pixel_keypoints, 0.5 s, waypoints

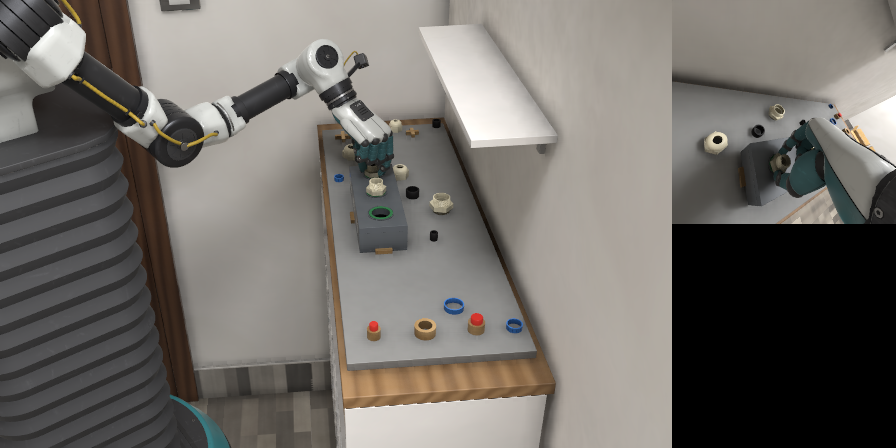R 71 -107 1485, 4 84 54, 78 31 -54, 11, tips 11 29 124, 17 64 126, 7 45 63, -10 42 56, -22 41 51. Base. Camera 796, -3 -84 -54

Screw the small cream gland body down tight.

R534329500532413499538418500t512522493i502477492r500501500l500501499 B500500500
